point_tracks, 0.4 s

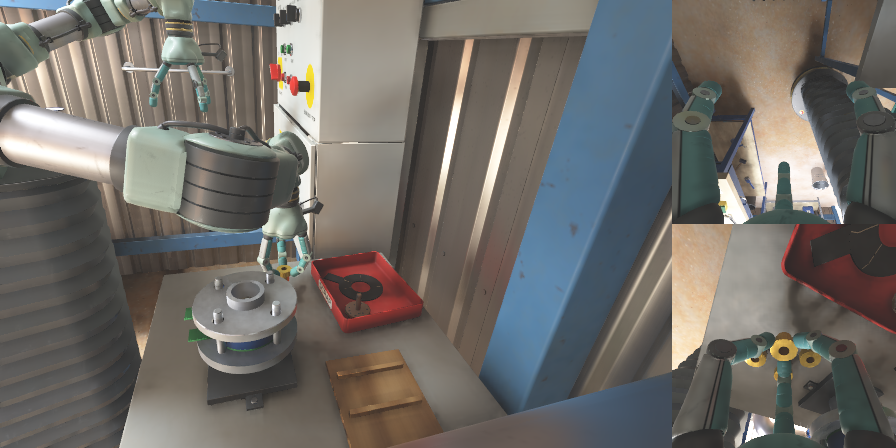R -108 93 742, -5 90 43, 28 43 -86, 26, tips 0 -20 146, 17 10 146, -19 12 146. L -378 -312 909, -5 90 43, 71 34 -62, 142, tips 0 82 147, 71 -41 147, -71 -41 147. Base. Camera 462, 5 -90 -43
0: (283.0, 215.2, 0.690)
1: (282.0, 261.6, 0.762)
2: (285.3, 273.3, 0.722)
3: (0.000, -0.020, 0.146)
4: (0.017, 0.010, 0.146)
5: (-0.019, 0.012, 0.146)
10: (181.3, 49.5, 0.857)
11: (202.5, 105.7, 0.858)
12: (174.3, 97.6, 0.959)
13: (0.000, 0.082, 0.147)
14: (0.071, -0.041, 0.147)
15: (-0.071, -0.041, 0.147)
base: (0.000, 0.000, 0.000)

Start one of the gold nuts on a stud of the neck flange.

0: (275.2, 196.2, 0.631)
1: (272.8, 250.6, 0.695)
2: (280.2, 257.9, 0.672)
3: (0.000, -0.006, 0.139)
4: (0.000, -0.001, 0.136)
5: (-0.002, 0.001, 0.136)
